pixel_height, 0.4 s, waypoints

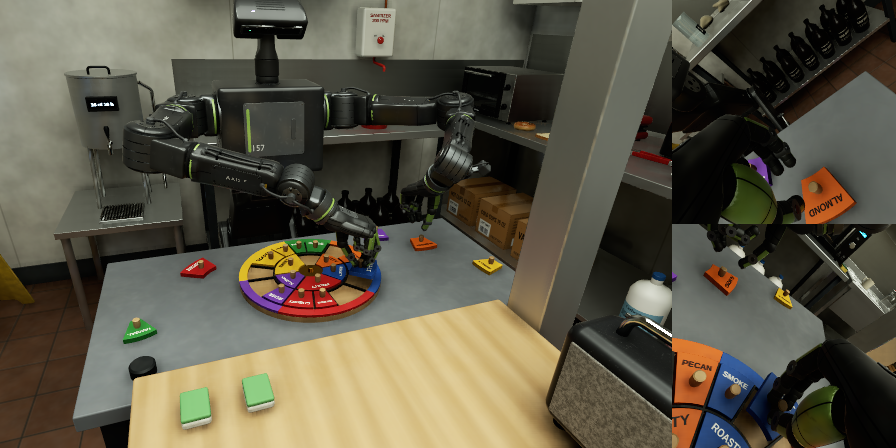R 65 459 786, 17 99 -2, 97 -16 16, 3, tips 15 36 124, 24 53 125, 6 55 125, -10 43 56, -22 42 51. L 228 454 979, -2 100 5, 36 5 -93, 28, tips 15 -25 124, 24 -68 125, 6 -68 125, -10 -41 66, -22 -39 59. Base. Camera 522, 1 43 90, 100 -3 0

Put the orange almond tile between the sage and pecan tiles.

R359263053499500495497t500510497i499496498m500493497r500500500l500500500 L421220067501502500499t500500500i500499500m500500500r500500500l500500499 B500500500
